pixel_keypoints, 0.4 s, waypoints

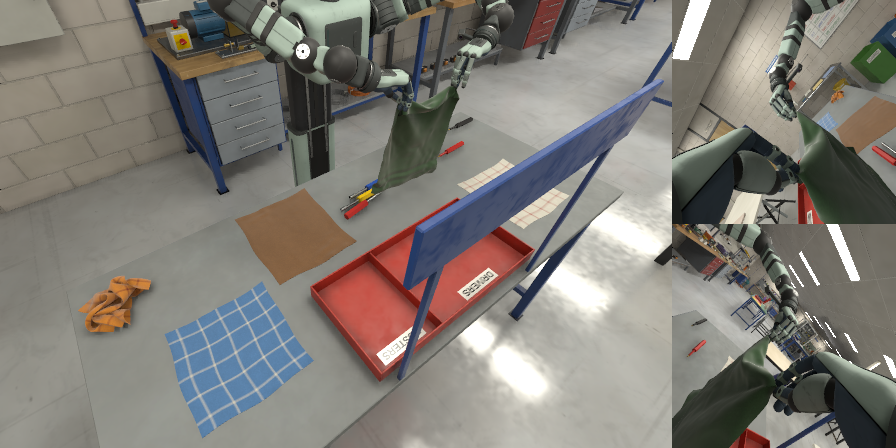R 157 -292 829, 41 52 75, 85 -52 -10, 0, tips 13 45 102, 19 50 105, 4 32 102, -11 39 102. L 318 -376 906, -26 87 42, 59 -20 78, 0, tips 10 -35 104, 18 -40 105, 7 -44 106, -11 -38 102. Base. Camera 770, -1 -69 -72

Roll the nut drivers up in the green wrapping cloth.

R548257497558326498568316497t503519488i497483493m500497498r500500500 L637214497619289498617288498t506472485i497518491m497510495r500500500 B482528498
